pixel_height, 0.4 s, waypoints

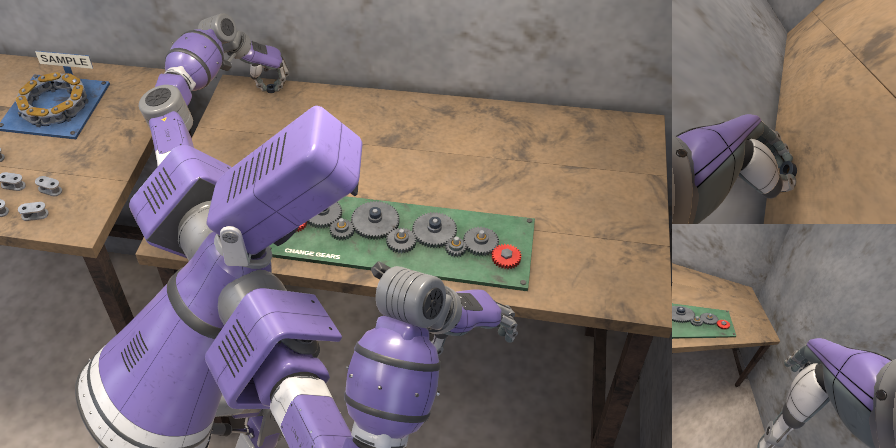R 125 1083 735, 0 100 0, 88 0 47, 96, tips 15 -12 123, 21 106 124, 4 106 125, -13 107 122. L -252 1373 1722, -2 99 12, -98 0 -20, 17, tips 15 -31 124, 23 -62 125, 6 -63 125, -10 -40 63. Base. Camera 1390, -5 74 67, 100 6 0

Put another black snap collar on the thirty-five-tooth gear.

R465339306 L269075051499501500485t502484495i499509498m500508497r500499495 B500500500
